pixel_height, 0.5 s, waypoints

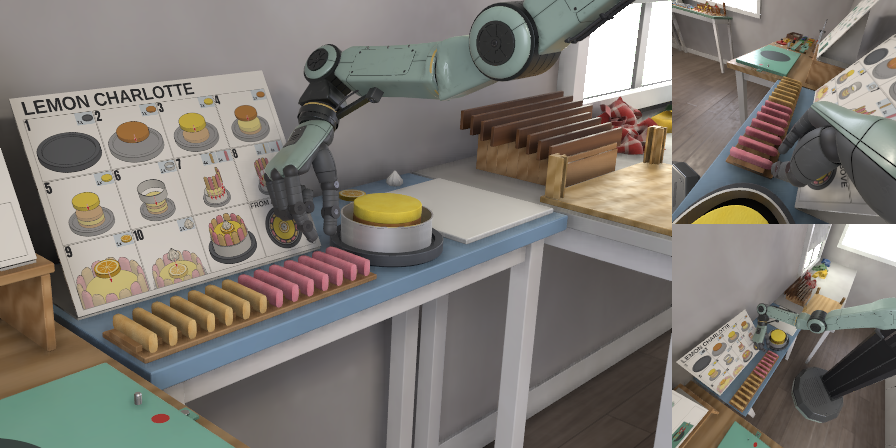R -17 427 1254, 28 92 -26, -73 3 -68, 7, tips 19 37 149, 21 74 150, 7 53 89, -14 48 80. Base. Camera 486, 1 32 95, 100 -2 0

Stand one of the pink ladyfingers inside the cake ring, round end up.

R317239037501496501505t500497500i500504500m500500500r500500500 B500500500
